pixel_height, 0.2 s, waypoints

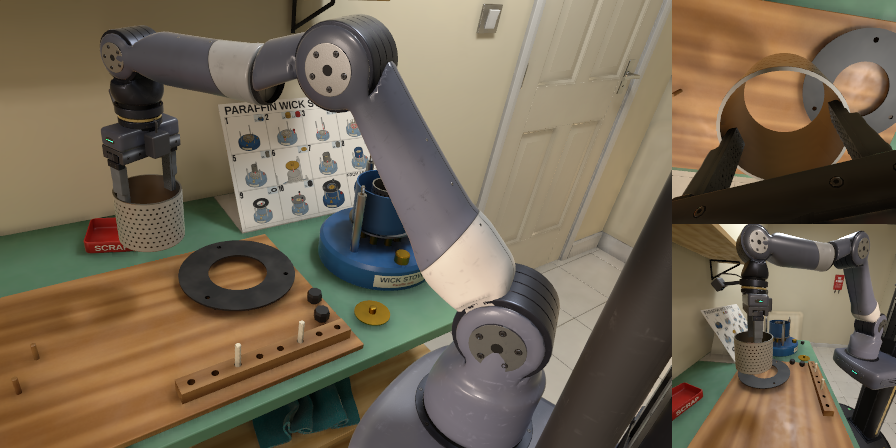R -270 412 736, 0 100 0, 53 0 85, 81. Base. Camera 650, 5 51 86, 99 -10 0

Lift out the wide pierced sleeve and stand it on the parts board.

R136217191499494501502
